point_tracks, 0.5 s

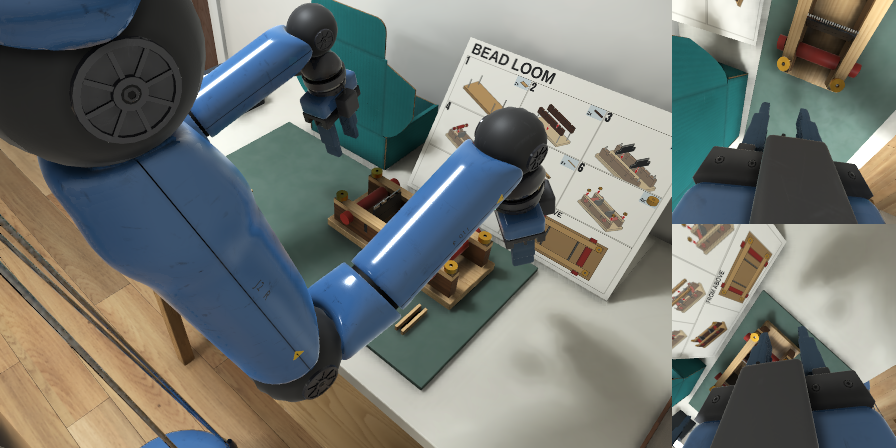R 255 25 790, 30 51 81, 10 82 -56, 40. L 11 -150 999, 21 60 77, -58 71 -40, 40. Base. Camera 734, -1 -72 -69
0: (513.0, 193.8, 0.693)
1: (510.6, 223.6, 0.807)
2: (522.6, 259.4, 0.773)
10: (326.3, 84.9, 0.907)
11: (331.1, 149.6, 0.987)
12: (350.8, 127.6, 1.011)
base: (0.000, 0.000, 0.000)

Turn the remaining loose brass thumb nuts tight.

0: (512.7, 193.8, 0.693)
1: (510.3, 223.7, 0.807)
2: (522.3, 259.5, 0.773)
10: (310.7, 81.4, 0.903)
11: (326.0, 145.7, 0.982)
12: (334.8, 120.4, 1.013)
